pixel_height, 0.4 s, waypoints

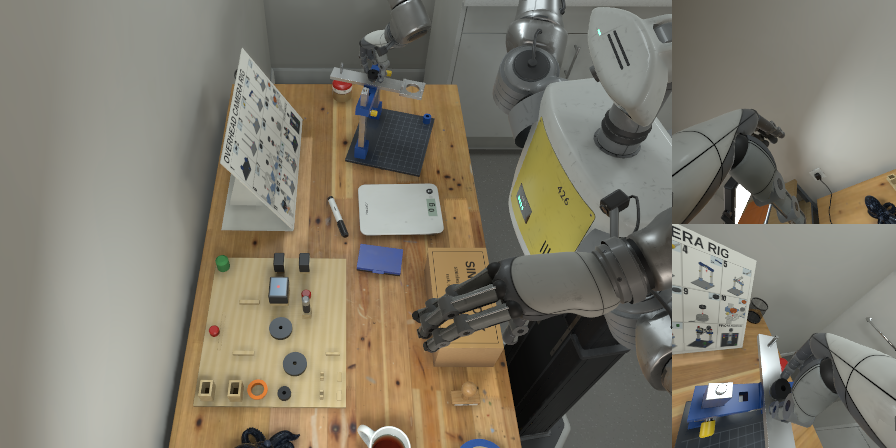R 96 990 1225, 3 100 -1, -63 2 77, 21, tips 14 25 134, 17 77 136, 6 47 80, -11 44 71. L 146 569 280, -48 87 -11, 86 49 15, 104, tips 9 10 133, 25 -112 135, 6 -113 135, -11 -113 131. Base. Camera 1229, 0 81 59, 100 0 0

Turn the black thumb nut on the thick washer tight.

R372072240500478501499t500500500i499499500m500500500r500500499 L469324659 B500500500
